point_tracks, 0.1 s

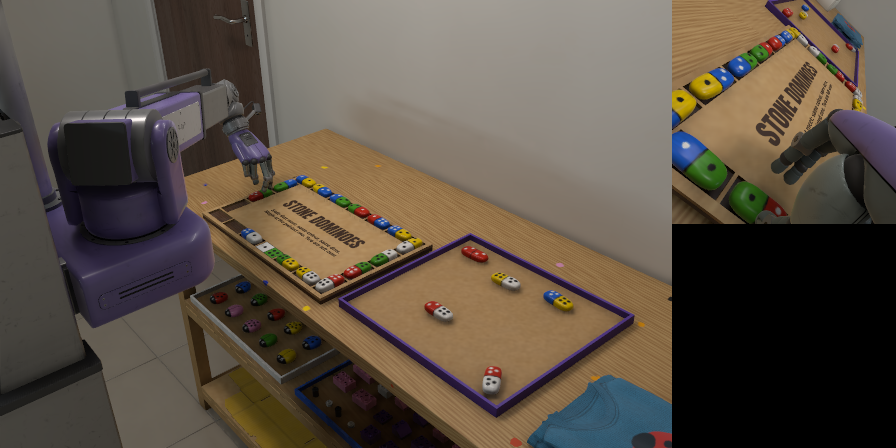R -184 -102 1883, 6 87 49, 63 34 -69, 34, tips 15 22 122, 24 71 123, 7 70 123, -8 29 68, -17 31 60. Base. Camera 883, -6 -87 -49
0: (255.1, 136.7, 1.825)
1: (254.4, 178.5, 1.902)
2: (266.8, 185.2, 1.865)
3: (0.015, 0.022, 0.122)
4: (0.024, 0.071, 0.123)
5: (0.007, 0.070, 0.123)
6: (-0.008, 0.029, 0.068)
7: (-0.017, 0.031, 0.060)
base: (0.000, 0.000, 0.000)

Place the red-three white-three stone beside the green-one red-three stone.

0: (265.1, 129.8, 1.801)
1: (261.5, 171.4, 1.884)
2: (279.3, 180.0, 1.835)
3: (0.015, 0.012, 0.122)
4: (0.024, 0.081, 0.123)
5: (0.007, 0.082, 0.123)
6: (-0.009, 0.030, 0.071)
7: (-0.018, 0.032, 0.067)
